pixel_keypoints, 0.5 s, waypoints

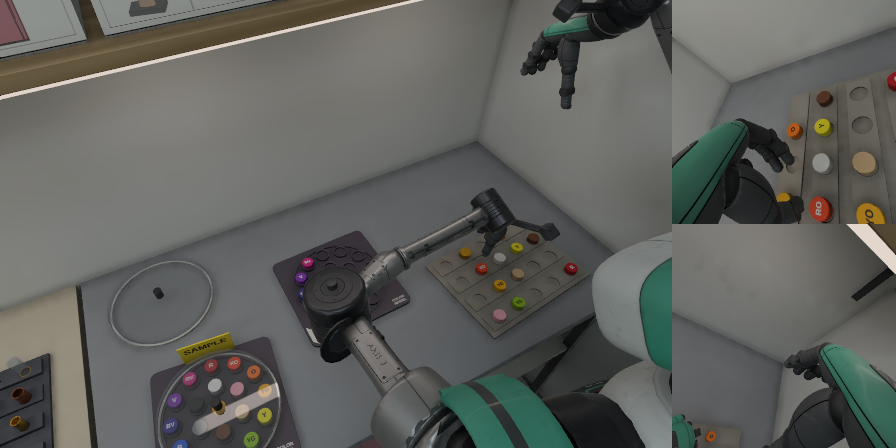R 366 -243 751, 3 68 73, -24 -71 66, 96, tips 15 -12 123, 21 106 124, 4 106 125, -13 107 122, -28 104 102. L 340 44 959, 2 68 73, -45 66 -60, 34, tips 15 -22 124, 24 -71 125, 6 -71 125, -10 -40 66, -21 -39 59. Base. Camera 821, -3 -68 -73

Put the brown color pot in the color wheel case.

R733184500 L710455552692523548696500547t500500500i500500500m499500500r500500500l500500500
